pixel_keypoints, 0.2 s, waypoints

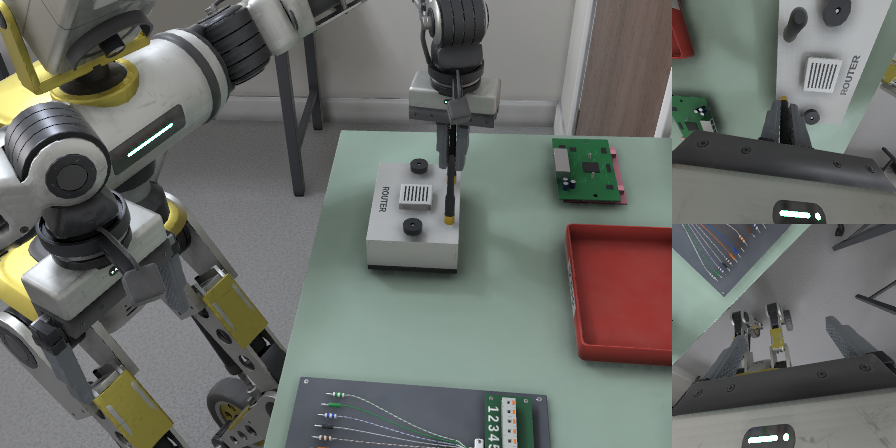R -186 106 678, 7 75 66, -56 58 -59, 110. L 160 -90 1035, 7 75 66, -95 -15 27, 12. Base. Camera 725, -7 -75 -66

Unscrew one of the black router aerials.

R258529500 L617290501599400502630406499 B500500500
